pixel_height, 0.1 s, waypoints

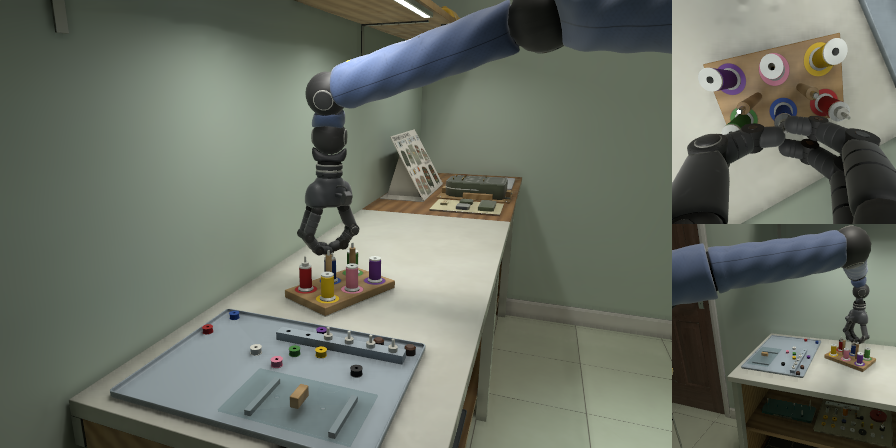R -20 360 1094, -2 100 -1, -89 -2 -46, 0, tips 0 -10 157, 15 10 159, -15 5 159. Base. Camera 450, 0 26 97, 100 1 0

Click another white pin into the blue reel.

R328254083500500500500t500503500i500497499m500499500 B500501500
